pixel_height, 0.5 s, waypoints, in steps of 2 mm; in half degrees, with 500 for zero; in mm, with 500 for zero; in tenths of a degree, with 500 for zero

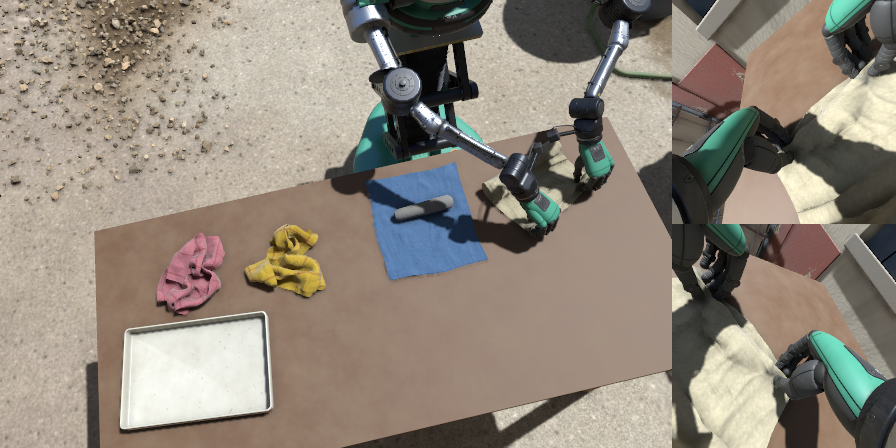R 437 1338 609, 0 100 0, 83 0 -56, 8, tips 15 34 124, 21 58 127, 4 56 125, -13 52 121, -28 59 110. L 568 1338 720, -1 100 -1, -43 0 90, 9, tips 15 -35 125, 21 -61 126, 4 -56 125, -12 -56 122, -27 -59 109. Base. Camera 2154, -6 91 42, 100 7 0

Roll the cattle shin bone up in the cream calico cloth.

R534221406500500501492t500508500i499494499m500490500r500495500l500490500 L579181406501500500491t500489500i500504499m500510500r500510500l500510500 B500500500
